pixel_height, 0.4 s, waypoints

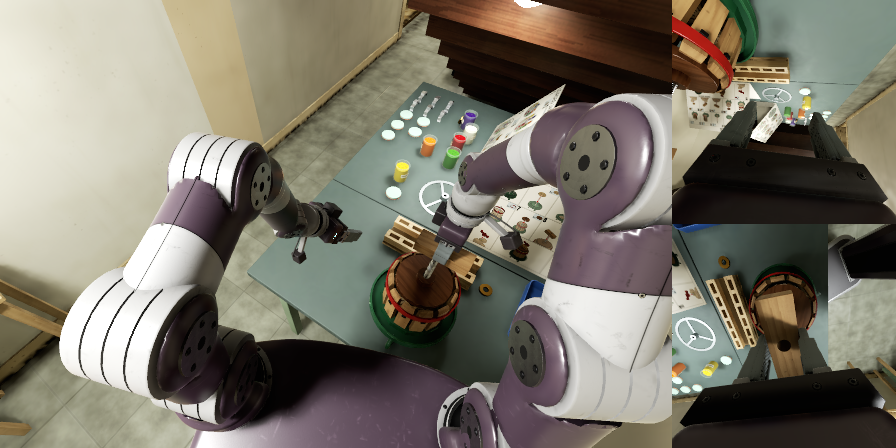R 229 588 339, 1 100 -1, -57 -1 -82, 40. L 22 672 457, 51 74 43, -66 1 75, 74. Base. Camera 966, 0 83 56, 100 0 0

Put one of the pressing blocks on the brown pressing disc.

R444246378501500500490 L344224294500500500500 B500500500
